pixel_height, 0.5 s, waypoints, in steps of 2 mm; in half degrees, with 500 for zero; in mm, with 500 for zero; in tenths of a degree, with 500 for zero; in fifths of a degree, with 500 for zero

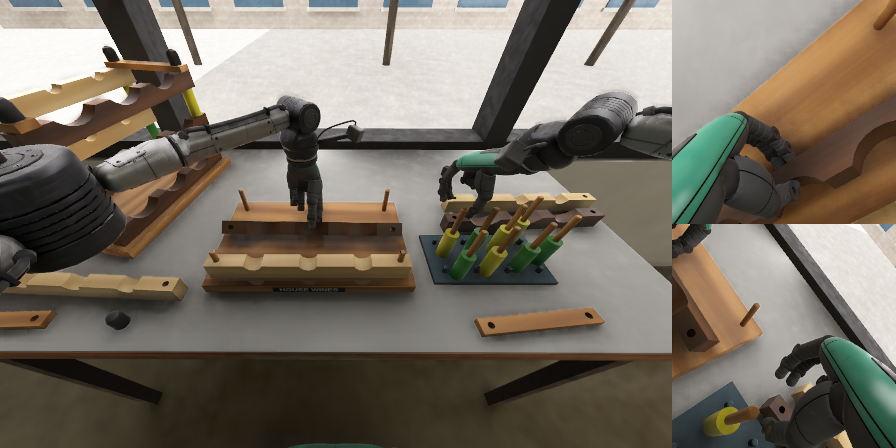R 246 311 366, 0 100 0, -43 0 90, 43, tips 15 17 124, 24 76 125, 6 76 125, -10 41 66, -22 39 59. L -51 373 372, 0 76 -65, 0 -65 -76, 14, tips 15 -32 124, 24 -61 125, 7 -61 124, -10 -43 56, -22 -41 51. Base. Head 0 30. Camera 1184, 0 71 70, 100 0 0

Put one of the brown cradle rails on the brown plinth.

R457202437500500500501t500500499m500500500r500500500l500500500 L312219405524500500503t500502500i500498500m500498500r500500500l501501501 B500500500 E500500
